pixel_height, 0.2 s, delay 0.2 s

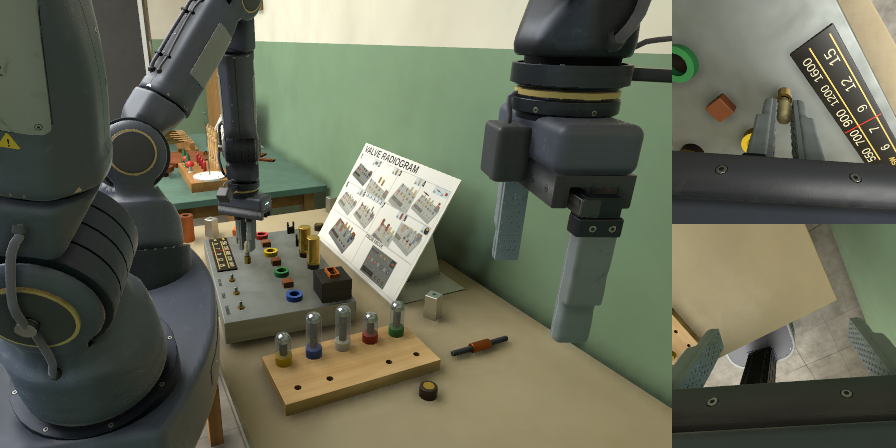R 147 164 324, 0 100 0, 1 0 -100, 110. L -200 443 1033, -1 100 0, -93 0 37, 12. Base. Camera 538, 0 35 94, 100 -1 0

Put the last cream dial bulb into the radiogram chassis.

R533277374 L246247088500500500496 B500500500
